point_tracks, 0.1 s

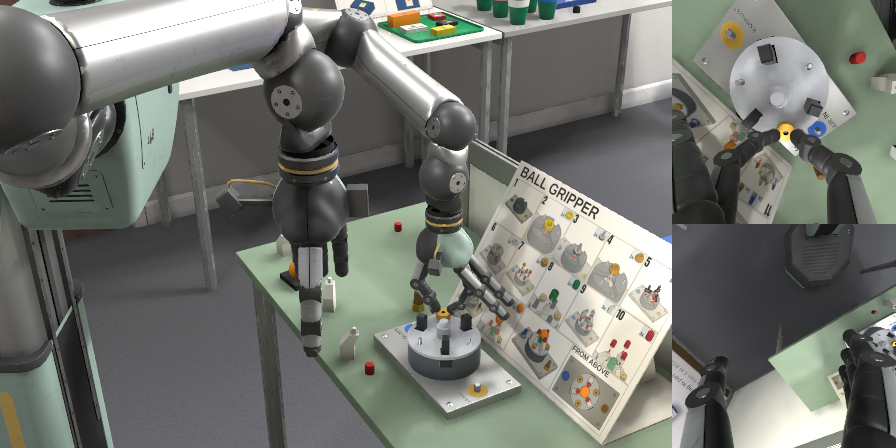R -20 80 935, 4 89 46, 5 -47 88, 126, tips 0 -75 145, 23 74 147, 0 74 147, -23 74 147. L 181 135 1465, 6 90 43, -93 -10 34, 10, tips 0 16 145, 23 -103 129, 0 -12 144, -23 -102 130. Base. Camera 897, -4 -89 -46
0: (309.6, 196.7, 0.879)
1: (311.0, 337.8, 0.870)
2: (320.3, 263.3, 0.999)
3: (0.000, -0.075, 0.145)
4: (0.023, 0.074, 0.147)
5: (0.000, 0.074, 0.147)
6: (-0.023, 0.074, 0.147)
10: (443.1, 239.9, 1.414)
11: (434.8, 302.9, 1.470)
12: (452.4, 305.3, 1.460)
13: (0.000, 0.016, 0.145)
14: (0.023, -0.103, 0.129)
15: (0.000, -0.012, 0.144)
16: (-0.023, -0.102, 0.130)
base: (0.000, 0.000, 0.000)

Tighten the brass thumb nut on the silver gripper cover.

0: (310.9, 196.5, 0.879)
1: (312.3, 337.6, 0.870)
2: (321.4, 263.1, 0.999)
10: (441.9, 245.7, 1.419)
11: (434.3, 305.6, 1.482)
12: (448.9, 313.2, 1.459)
13: (0.000, 0.015, 0.145)
15: (0.000, -0.017, 0.148)
16: (-0.023, -0.102, 0.129)
